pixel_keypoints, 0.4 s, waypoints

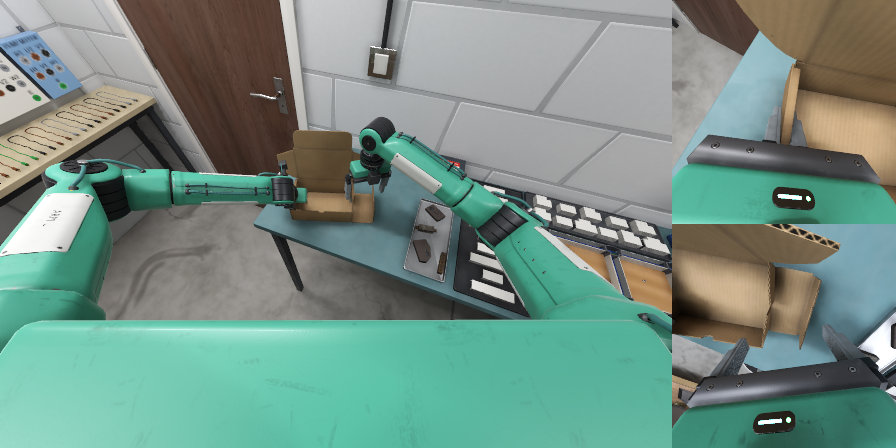R 95 -106 739, -4 56 83, 96 -22 20, 110. L -150 -97 843, 2 -1 100, 100 4 -2, 9. Base. Head 0 56. Camera 671, 0 -56 -83

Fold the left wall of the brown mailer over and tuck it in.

R538406516512445531551450498 L452457505462462504458461504 B500500500 E500500
